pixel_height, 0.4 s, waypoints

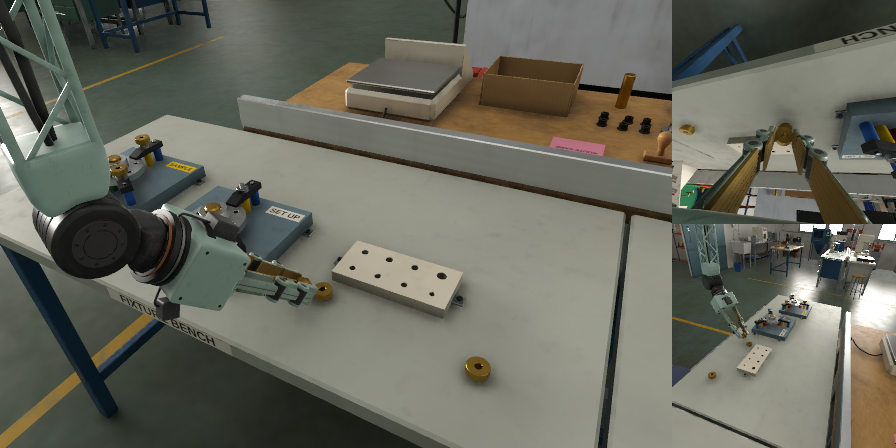R -92 513 553, 54 70 46, -63 -2 78, 33. Base. Camera 579, -3 58 81, 100 5 0

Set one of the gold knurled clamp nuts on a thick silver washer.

R342267082542564509489 B500500500
